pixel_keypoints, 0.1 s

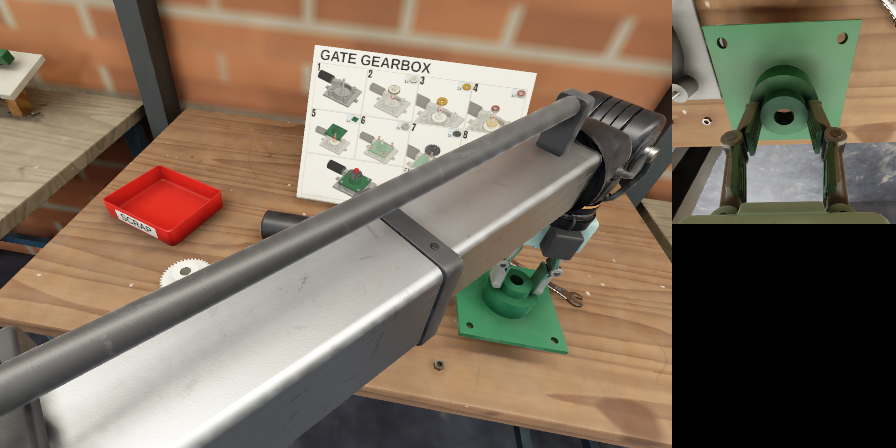R 258 77 538, -7 73 68, 99 16 -7, 44. Base. Camera 512, 6 -73 -68

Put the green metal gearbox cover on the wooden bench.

R720528547665608539701617540 B500500500
